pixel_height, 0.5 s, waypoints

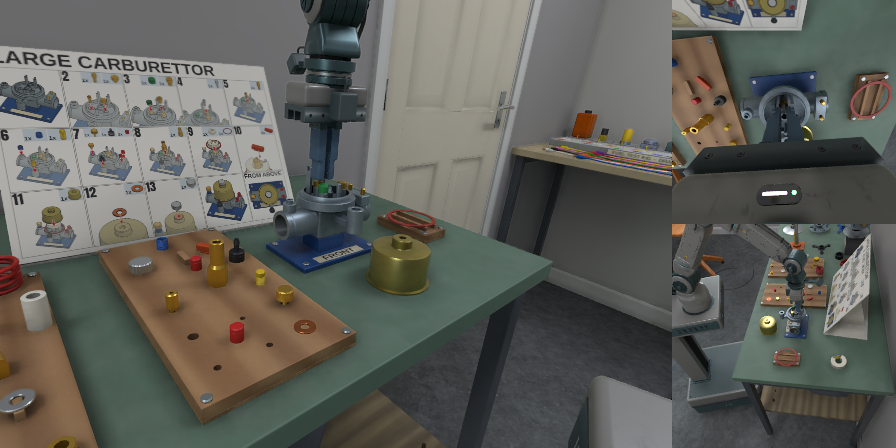R -10 136 569, -1 100 0, 76 0 66, 8. Camera 243, 3 36 93, 100 -7 0

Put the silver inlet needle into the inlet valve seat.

R322172104500500500501
